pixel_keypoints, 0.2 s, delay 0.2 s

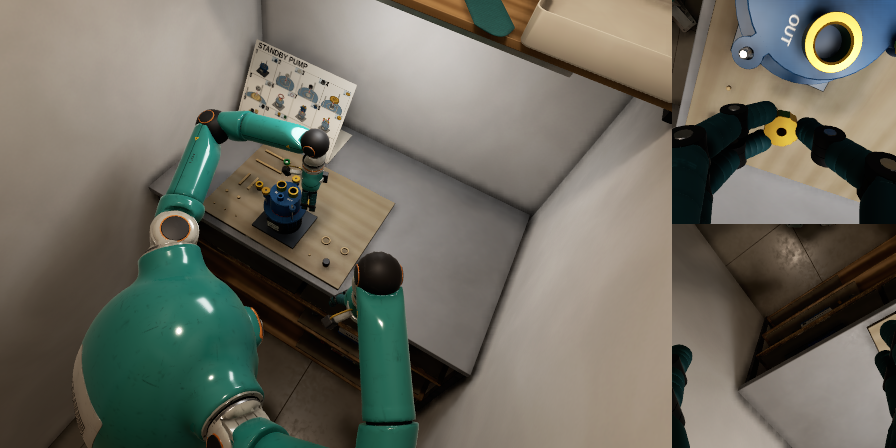R 39 210 822, -11 57 82, -49 -75 45, 126, tips 0 -75 146, 12 74 147, -12 74 147. L -75 -67 1218, -10 56 82, 17 -80 57, 14, tips 0 16 145, 12 -13 146, -12 -16 146. Base. Camera 1145, 11 -57 -82

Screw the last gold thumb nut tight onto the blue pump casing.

L458418472455457469459464478t500488495i500507497m500510496 B500500500
